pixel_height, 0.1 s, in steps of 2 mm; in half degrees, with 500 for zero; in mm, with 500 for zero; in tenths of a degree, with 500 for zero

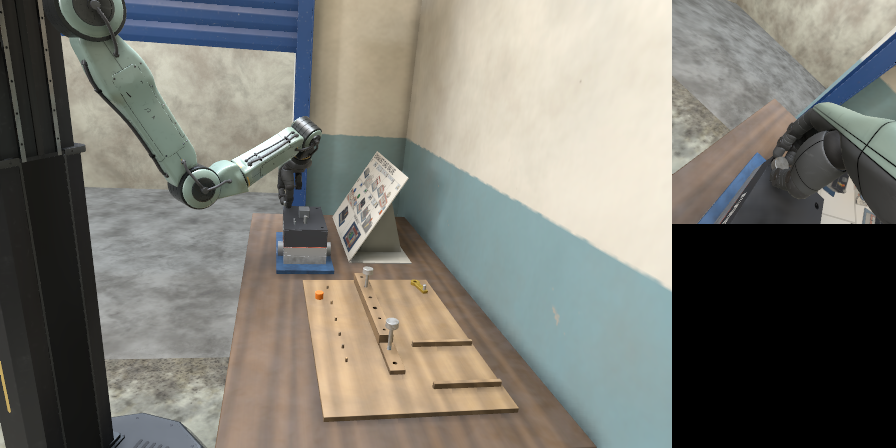R -125 401 1370, 0 100 1, -29 0 96, 15, tips 20 37 148, 31 71 150, 8 72 149, -13 52 67. Base. Camera 1343, 2 32 95, 100 -7 0

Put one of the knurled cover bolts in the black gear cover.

R287200471500503500485t502516495i499492497m499493497r500499501 B500500500
